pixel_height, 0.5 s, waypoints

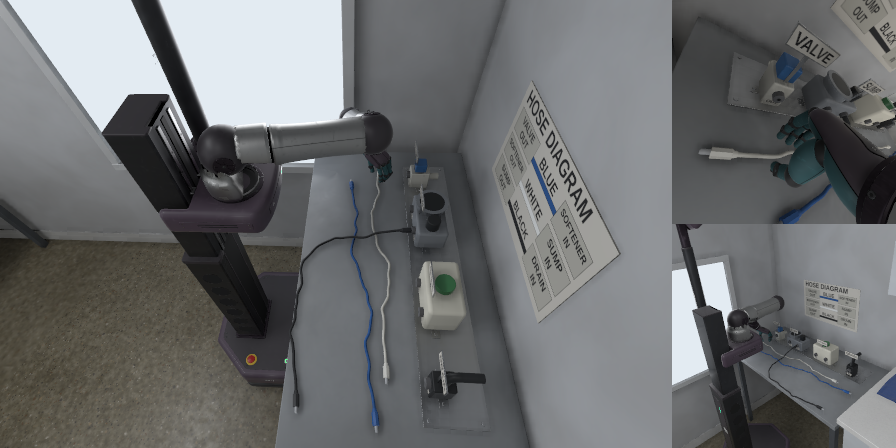R 128 923 926, 1 100 1, 84 0 -54, 37, tips 14 20 124, 23 72 128, 4 71 126, -13 73 123, -29 74 111. Base. Camera 975, -3 80 60, 100 4 0

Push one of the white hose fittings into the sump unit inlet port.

R379159052500459500514t500493500i498508498m500508499r501507499l501507499 B500500500
